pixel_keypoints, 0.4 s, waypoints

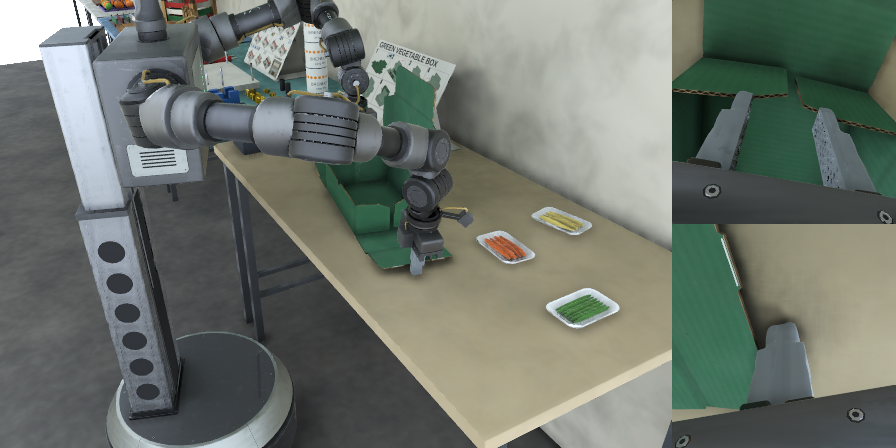R 167 92 1216, -1 77 64, 27 62 -74, 0. L 52 -183 1560, 4 87 49, 96 -16 21, 47. Base. Camera 1517, -3 -87 -49

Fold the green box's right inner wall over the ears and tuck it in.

R583495507575554509579567505 L517334502529396501508400502 B500500500
